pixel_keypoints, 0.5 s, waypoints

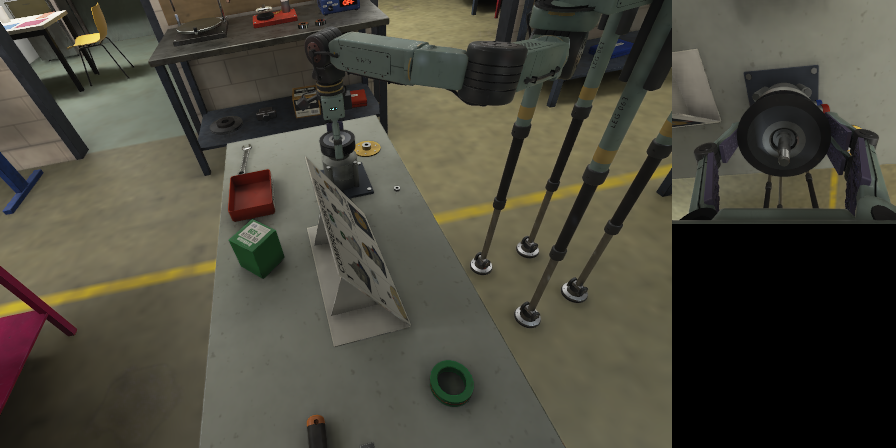R 4 -215 951, 11 71 69, -8 -69 72, 94. Base. Camera 638, -11 -71 -69

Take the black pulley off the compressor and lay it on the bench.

R491270444498356451496328448 B500500500
